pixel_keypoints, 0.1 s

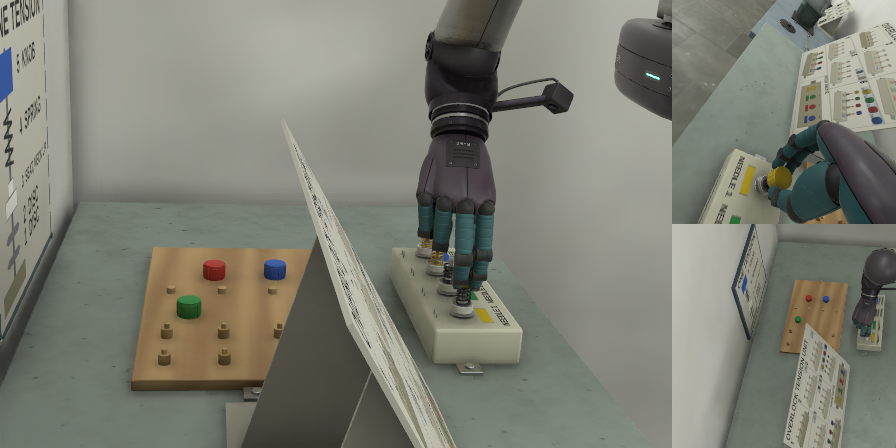R 132 49 1009, -5 95 31, -6 30 -95, 16, tips 15 31 124, 24 62 125, 7 62 125, -10 41 58, -21 40 52. Base. Camera 423, 5 -95 -30

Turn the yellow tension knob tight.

R639399499634566490623573508t503522492i498491497m500491496r500501499l500501500 B500500500
